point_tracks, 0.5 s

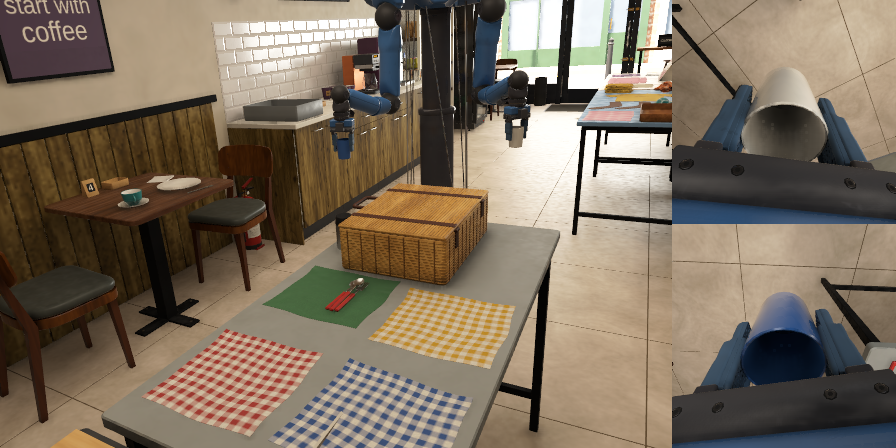R 33 -319 2169, 7 94 34, 95 3 -30, 59. L 734 -357 2099, 8 94 34, 94 -18 28, 59. Base. Camera 1451, -7 -94 -34
0: (340.8, 118.7, 2.128)
1: (333.8, 147.5, 2.181)
2: (351.8, 147.3, 2.157)
10: (516.3, 105.5, 2.058)
11: (523.2, 134.1, 2.110)
12: (506.8, 136.7, 2.088)
base: (0.000, 0.000, 0.000)

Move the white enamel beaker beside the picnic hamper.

0: (340.7, 118.7, 2.128)
1: (334.0, 147.4, 2.180)
2: (351.4, 147.2, 2.158)
10: (516.4, 105.5, 2.058)
11: (522.9, 134.2, 2.110)
12: (507.1, 136.6, 2.088)
base: (0.012, -0.127, 0.173)
